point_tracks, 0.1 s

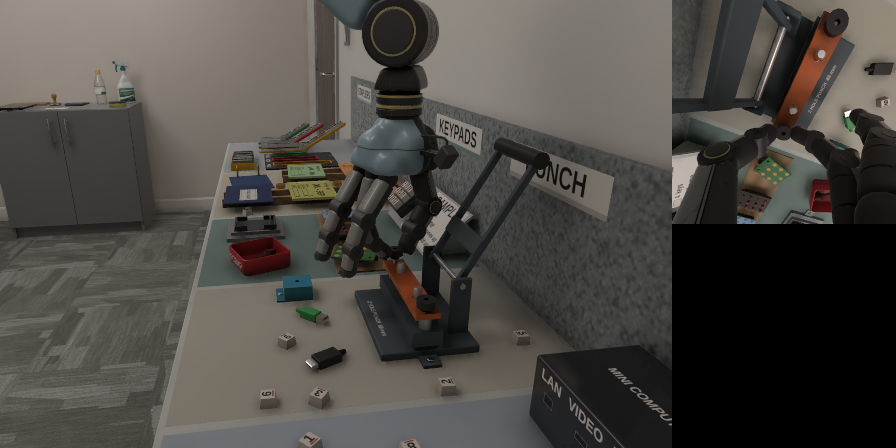R 83 25 720, 1 94 33, -87 17 -46, 16, tips 0 -21 175, 30 94 176, 0 18 178, -30 99 175. Camera 351, -1 -94 -33
0: (396.7, 157.2, 0.680)
1: (404.4, 238.6, 0.728)
2: (383.6, 243.4, 0.712)
3: (0.000, -0.021, 0.175)
4: (0.030, 0.094, 0.176)
5: (0.000, 0.018, 0.178)
6: (-0.030, 0.099, 0.175)

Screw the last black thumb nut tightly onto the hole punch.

0: (396.5, 160.4, 0.681)
1: (400.0, 242.6, 0.725)
2: (388.0, 245.4, 0.716)
3: (0.000, -0.010, 0.171)
4: (0.030, 0.094, 0.177)
5: (0.000, 0.001, 0.171)
